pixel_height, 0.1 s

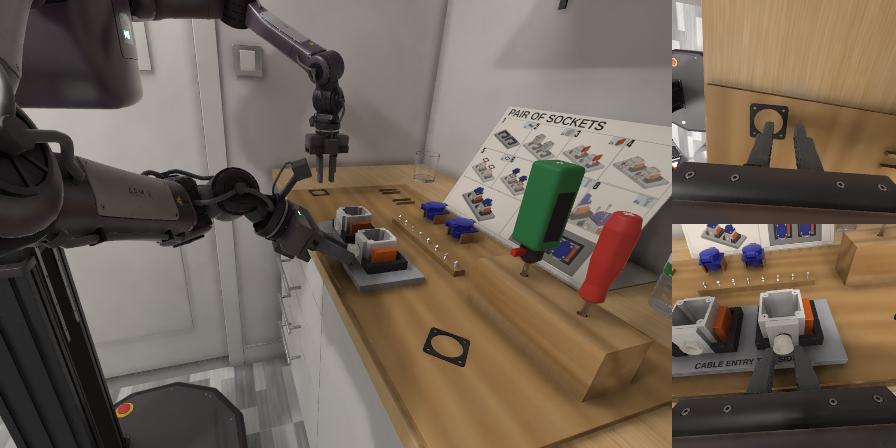R 26 276 499, 80 54 25, 30 0 -96, 21. L -16 268 912, 0 100 0, 93 0 38, 23. Base. Camera 317, 2 41 91, 100 -5 0

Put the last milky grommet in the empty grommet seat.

R345251042500500500479 L325177050 B500500500
